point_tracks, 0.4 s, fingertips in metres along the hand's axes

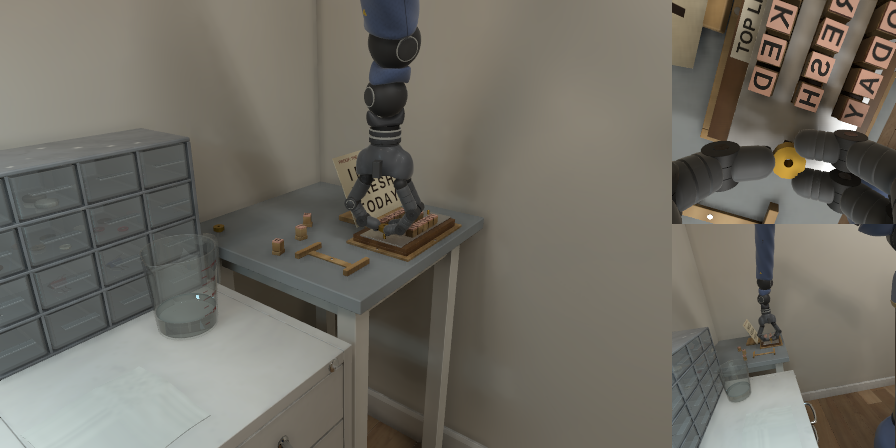R 95 12 985, 2 93 37, 92 14 -38, 12, tips 0 -18 158, 15 16 160, -15 17 160. Base. Camera 409, -1 -93 -36
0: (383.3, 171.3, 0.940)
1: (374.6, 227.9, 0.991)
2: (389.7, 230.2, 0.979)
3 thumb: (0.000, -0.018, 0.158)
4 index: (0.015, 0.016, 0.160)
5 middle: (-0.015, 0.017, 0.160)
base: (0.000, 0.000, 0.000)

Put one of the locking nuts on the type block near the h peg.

0: (383.3, 172.8, 0.941)
1: (377.4, 229.7, 0.990)
2: (386.9, 231.1, 0.982)
3 thumb: (0.000, -0.014, 0.156)
4 index: (0.015, 0.013, 0.158)
5 middle: (-0.015, 0.013, 0.159)
